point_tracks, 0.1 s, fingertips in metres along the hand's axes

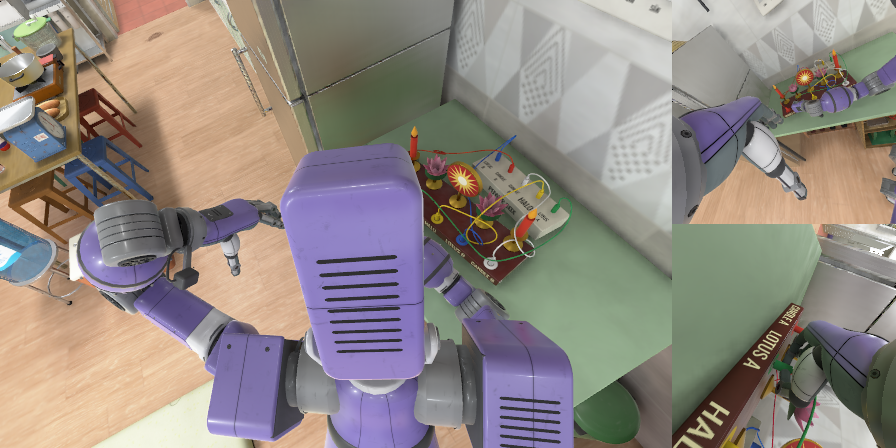R 257 -95 1027, 82 -37 43, -57 -58 59, 1, tips 17 35 105, 19 58 108, 6 45 62, -10 43 56. L -142 40 586, 17 49 85, -63 72 -29, 96, tips 15 12 123, 21 -106 124, 4 -106 125, -13 -107 122. Base. Camera 924, -17 -49 -85
0: (387.0, 206.3, 0.976)
1: (417.6, 195.0, 1.021)
2: (412.9, 191.5, 1.033)
3 thumb: (0.017, 0.035, 0.105)
4 index: (0.019, 0.058, 0.108)
5 middle: (0.006, 0.045, 0.062)
6 ring: (-0.010, 0.043, 0.056)
10: (227.2, 210.1, 0.483)
11: (234.5, 268.9, 0.569)
12: (278.9, 221.8, 0.603)
13 thumb: (0.015, 0.012, 0.123)
14 index: (0.021, -0.106, 0.124)
15 middle: (0.004, -0.106, 0.125)
16 ring: (-0.013, -0.107, 0.122)
base: (0.000, 0.000, 0.000)

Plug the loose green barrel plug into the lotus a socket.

0: (387.3, 205.8, 0.974)
1: (418.0, 194.5, 1.019)
2: (413.5, 191.3, 1.031)
3 thumb: (0.019, 0.049, 0.098)
4 index: (0.021, 0.042, 0.099)
6 ring: (-0.010, 0.043, 0.055)
10: (227.4, 210.0, 0.483)
11: (234.6, 268.8, 0.569)
12: (279.0, 221.8, 0.603)
